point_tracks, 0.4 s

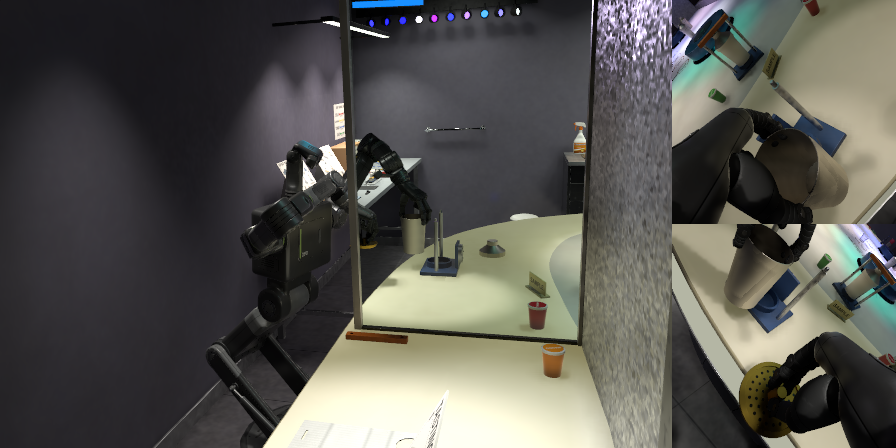R 97 49 2000, 5 97 23, 100 -6 3, 7, tips 15 33 124, 25 54 126, 7 55 125, -11 43 56, -22 41 51. L 276 -15 2116, 5 97 23, -74 -12 66, 79, tips 15 1 124, 23 -93 125, 6 -93 125, -10 -43 56, -22 -42 51. Base. Camera 663, -5 -97 -23
0: (362.4, 202.6, 1.972)
1: (359.9, 237.8, 1.999)
2: (367.9, 237.4, 2.000)
3: (0.015, 0.033, 0.124)
4: (0.025, 0.054, 0.126)
5: (0.007, 0.055, 0.125)
6: (-0.011, 0.043, 0.056)
7: (-0.022, 0.041, 0.051)
10: (411.9, 185.5, 2.088)
11: (401.3, 217.2, 2.148)
12: (424.2, 220.4, 2.083)
13: (0.015, 0.001, 0.124)
14: (0.023, -0.093, 0.125)
15: (0.006, -0.093, 0.125)
16: (-0.010, -0.043, 0.056)
17: (-0.022, -0.042, 0.051)
base: (0.000, 0.000, 0.000)

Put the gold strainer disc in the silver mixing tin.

0: (362.6, 202.7, 1.971)
1: (361.2, 237.9, 1.999)
2: (367.1, 237.5, 2.000)
3: (0.018, 0.046, 0.120)
4: (0.022, 0.044, 0.122)
5: (0.006, 0.051, 0.122)
6: (-0.010, 0.042, 0.056)
7: (-0.021, 0.041, 0.051)
10: (415.5, 186.7, 2.070)
11: (406.4, 218.9, 2.126)
12: (426.2, 221.6, 2.070)
13: (0.017, -0.025, 0.124)
14: (0.021, -0.077, 0.125)
15: (0.007, -0.082, 0.124)
